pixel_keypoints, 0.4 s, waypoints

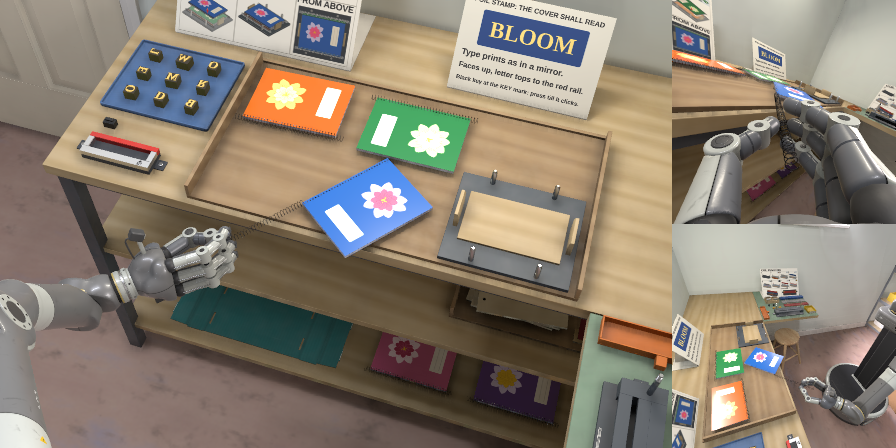R -210 37 1565, 90 -39 22, 41 53 -74, 8, tips 0 -18 176, 30 7 177, 0 14 179, -30 5 176. Base. Camera 1303, -1 -59 -81

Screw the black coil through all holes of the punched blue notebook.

R326566499384523498388534503t500505498i500500500m500492497r500500500 B500500500
